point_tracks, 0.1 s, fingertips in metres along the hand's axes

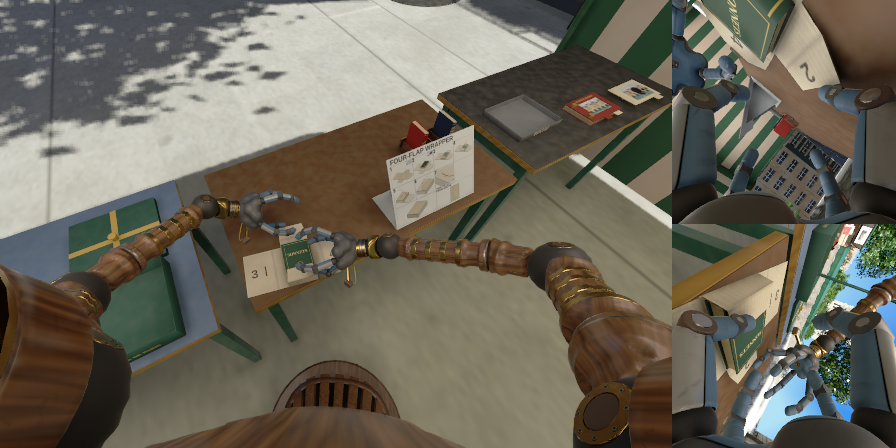R -101 99 948, -95 11 28, -23 -85 -47, 113, tips 0 -66 178, 67 0 178, 0 67 179, -68 0 179. L -180 -41 1046, 87 5 49, -43 57 70, 132, tips 0 76 179, 75 0 179, 0 -75 179, -76 0 179. Base. Camera 948, 0 -55 -84
0: (339.3, 249.2, 0.915)
1: (310.8, 267.3, 0.980)
2: (299.7, 235.9, 0.917)
3 thumb: (0.000, -0.066, 0.178)
4 index: (0.067, 0.000, 0.178)
5 middle: (0.000, 0.067, 0.179)
6 ring: (-0.068, 0.000, 0.179)
10: (254.6, 209.7, 0.987)
11: (281.0, 223.7, 1.099)
12: (293.6, 199.4, 0.993)
13 thumb: (0.000, 0.076, 0.179)
14 index: (0.075, 0.000, 0.179)
15 middle: (0.000, -0.075, 0.179)
16 ring: (-0.076, 0.000, 0.179)
base: (0.000, 0.000, 0.000)

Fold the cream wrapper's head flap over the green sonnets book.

0: (339.3, 250.2, 0.920)
1: (311.8, 269.9, 0.991)
2: (299.0, 234.3, 0.916)
3 thumb: (0.000, -0.086, 0.178)
4 index: (0.068, 0.000, 0.178)
5 middle: (0.000, 0.067, 0.178)
10: (254.5, 209.7, 0.974)
11: (281.4, 224.2, 1.085)
12: (293.9, 199.2, 0.980)
13 thumb: (0.000, 0.076, 0.178)
16 ring: (-0.076, 0.001, 0.179)
